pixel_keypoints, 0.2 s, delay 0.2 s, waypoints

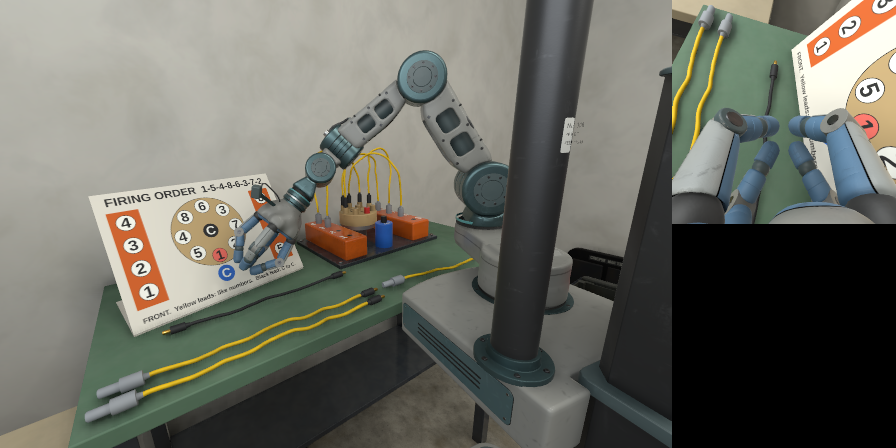R -195 84 665, -61 79 -9, -9 4 99, 22, tips 0 -20 157, 20 0 158, 0 21 157, -21 0 158. Base. Camera 355, -5 -96 -27

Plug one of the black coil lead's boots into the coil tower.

R418531460374595428384598440t500500501i500500500m500500500r500500500 B500500500
